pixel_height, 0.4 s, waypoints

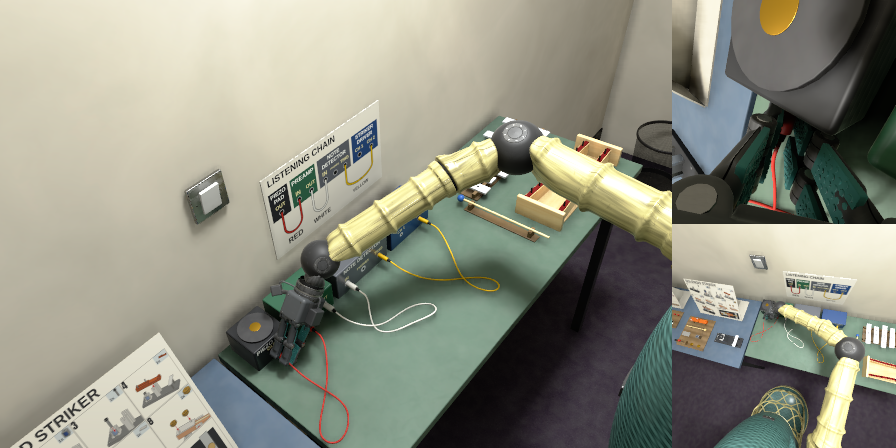R -211 1092 782, -42 77 -48, 51 64 57, 13. Camera 1133, -6 67 74, 100 9 0

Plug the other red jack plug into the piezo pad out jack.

R282350040501502501487
